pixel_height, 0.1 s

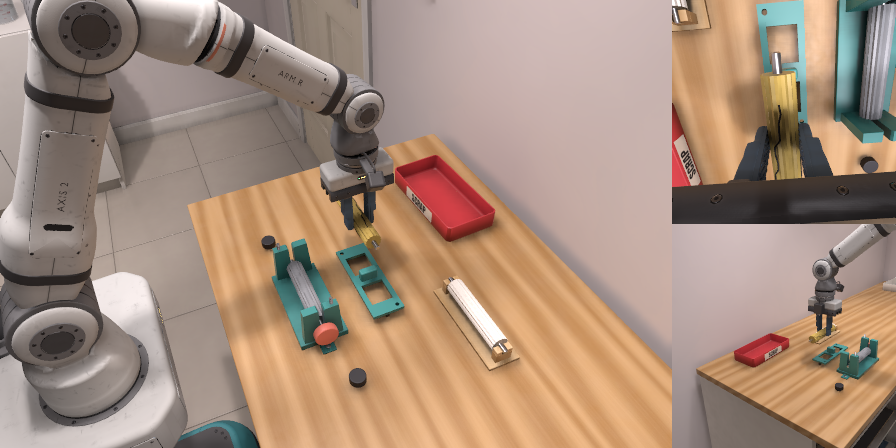R -1 627 696, 0 100 0, -92 -1 -38, 27. Base. Camera 750, -4 68 74, 100 7 0

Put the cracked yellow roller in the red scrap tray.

R384205110501500499473 B500500500
